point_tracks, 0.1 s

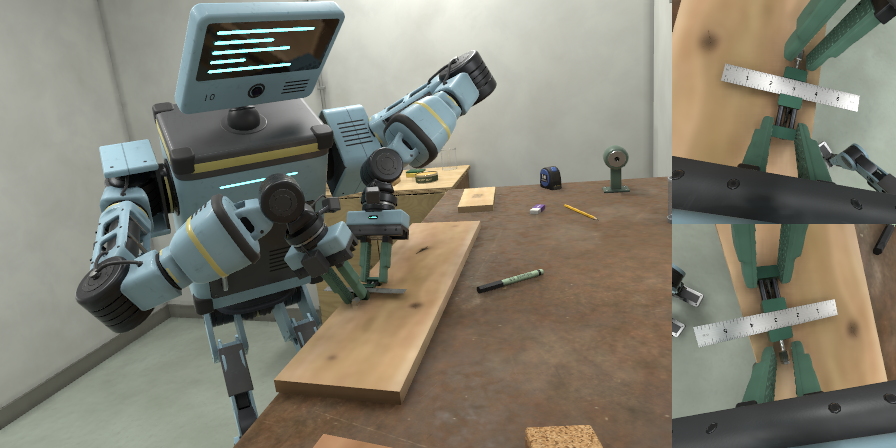R 29 118 899, 56 76 32, 79 -36 -50, 19. L 70 97 974, -8 97 -22, -90 2 43, 25. Camera 370, -14 -96 -24
0: (311.9, 239.0, 0.860)
1: (343.1, 295.4, 0.908)
2: (361.3, 288.6, 0.889)
10: (377.3, 212.5, 1.000)
11: (361.8, 275.1, 0.984)
12: (384.5, 275.6, 0.964)

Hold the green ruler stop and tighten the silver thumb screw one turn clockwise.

0: (311.8, 239.2, 0.860)
1: (342.9, 295.6, 0.909)
2: (361.2, 288.9, 0.889)
10: (377.6, 214.1, 1.001)
11: (368.0, 276.7, 0.979)
12: (378.6, 277.0, 0.970)
